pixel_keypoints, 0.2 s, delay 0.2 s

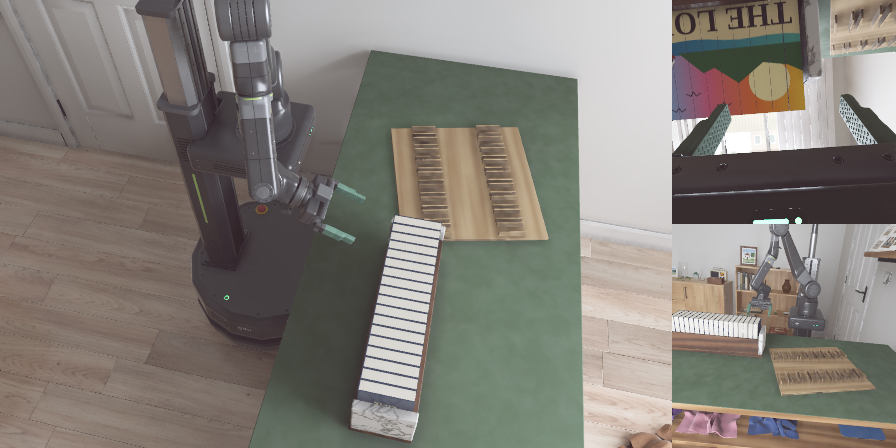R 42 -13 1401, 89 41 21, 22 -78 58, 110. Base. Camera 1281, 0 -60 -80

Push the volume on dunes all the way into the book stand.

done
